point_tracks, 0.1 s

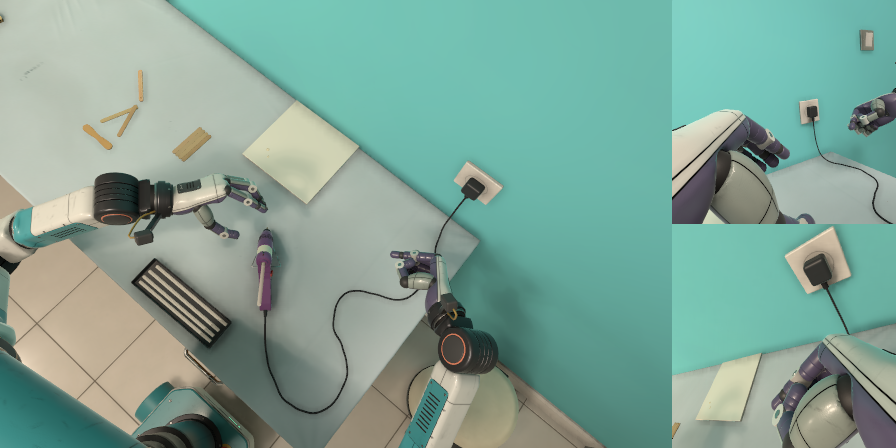R 111 62 880, -82 -34 46, 57 -60 57, 0, tips 22 45 80, 18 49 119, 6 36 87, -9 31 78, -20 32 71. L -165 -9 864, 63 50 60, -71 67 19, 59, tips 15 -10 122, 21 -85 123, 4 -85 123, -12 -86 120, -28 -87 105. Camera 1001, 7 -34 -94
0: (453.2, 281.2, 0.825)
1: (391.0, 259.1, 0.874)
2: (396.3, 252.3, 0.885)
3: (0.022, 0.045, 0.080)
4: (0.018, 0.049, 0.119)
5: (0.006, 0.036, 0.087)
6: (-0.009, 0.031, 0.078)
7: (-0.020, 0.032, 0.071)
10: (193.2, 182.9, 0.792)
11: (231.3, 232.7, 0.871)
12: (260.4, 203.7, 0.856)
13: (0.015, -0.010, 0.122)
14: (0.021, -0.085, 0.123)
15: (0.004, -0.085, 0.123)
16: (-0.012, -0.086, 0.120)
17: (-0.028, -0.087, 0.105)

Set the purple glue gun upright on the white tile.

0: (449.2, 272.5, 0.839)
1: (387.2, 255.2, 0.889)
2: (392.0, 248.6, 0.901)
3: (0.022, 0.045, 0.081)
4: (0.017, 0.049, 0.119)
7: (-0.019, 0.032, 0.071)
10: (201.8, 192.0, 0.802)
11: (232.9, 237.8, 0.892)
12: (264.3, 213.6, 0.876)
